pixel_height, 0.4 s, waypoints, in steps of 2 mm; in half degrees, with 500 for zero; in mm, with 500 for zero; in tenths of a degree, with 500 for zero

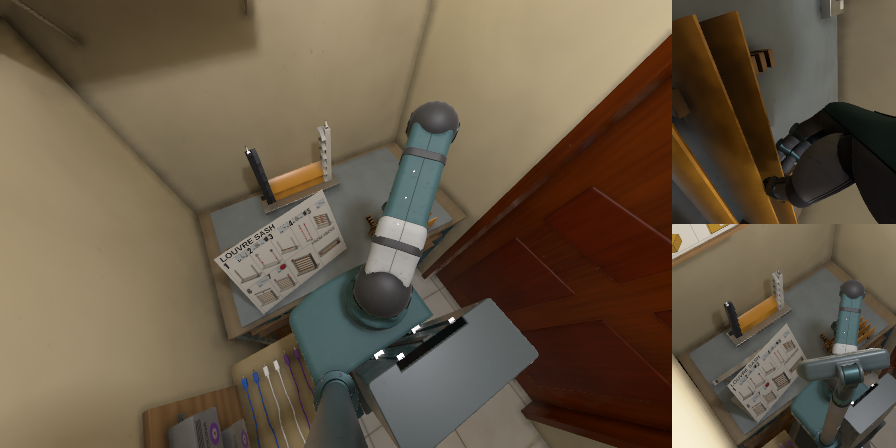R 273 841 545, 63 76 14, -45 21 87, 15, tips 15 32 125, 24 61 126, 7 62 126. Base. Camera 1695, 0 86 51, 100 0 0

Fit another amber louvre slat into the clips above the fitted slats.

R396215425500500500493t500506500i500494500m500494500 B500500500
